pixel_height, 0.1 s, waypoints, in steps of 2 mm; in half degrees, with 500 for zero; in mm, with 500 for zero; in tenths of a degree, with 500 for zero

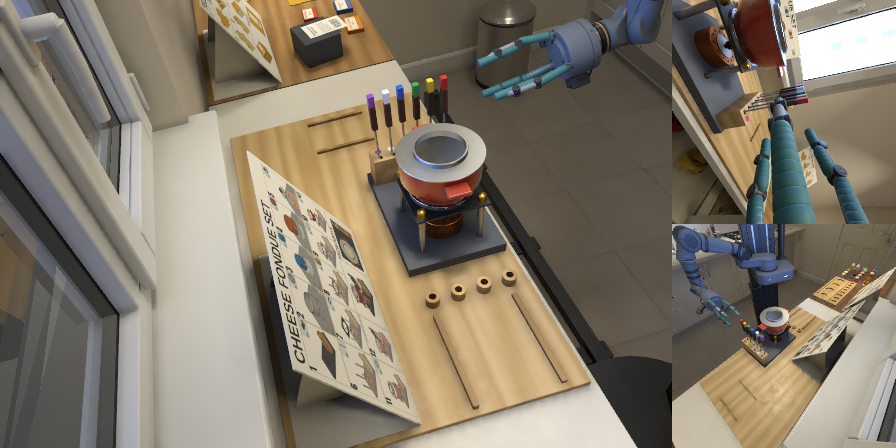R 218 654 941, -96 16 -25, -1 -86 -52, 70. Base. Camera 1662, -10 73 68, 99 13 0

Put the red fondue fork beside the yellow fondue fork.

R492079507500500500500 B500500500
